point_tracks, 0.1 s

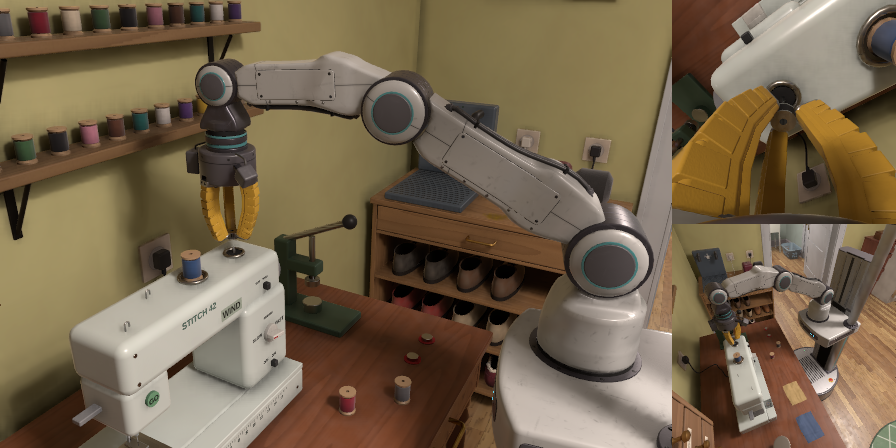R -171 16 962, -2 92 38, -73 25 -64, 19. Camera 702, 1 -92 -38
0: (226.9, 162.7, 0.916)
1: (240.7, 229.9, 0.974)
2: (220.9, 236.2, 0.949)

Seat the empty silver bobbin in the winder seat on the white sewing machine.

0: (228.2, 172.0, 0.922)
1: (241.0, 238.6, 0.979)
2: (223.3, 244.4, 0.957)
